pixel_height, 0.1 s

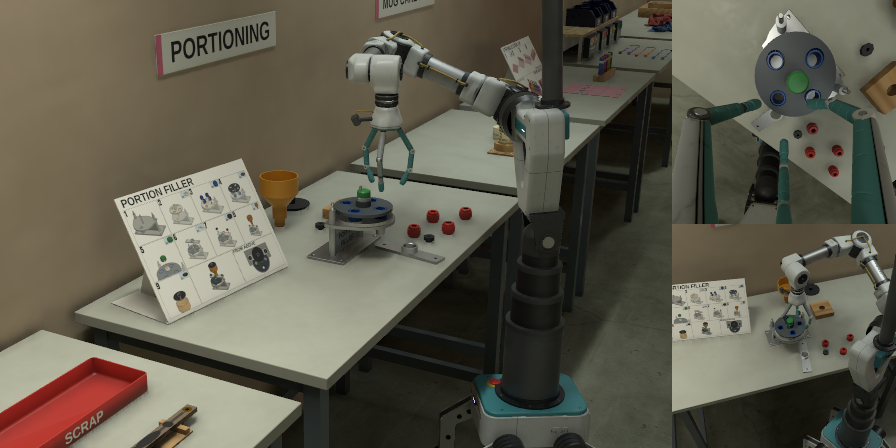R 130 702 2276, 0 100 0, 26 0 96, 79, tips 0 -46 200, 40 23 200, -39 23 200. Base. Camera 900, 0 34 94, 100 0 0

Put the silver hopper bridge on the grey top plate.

R390181198500475500501t500501500i500500500m500500500
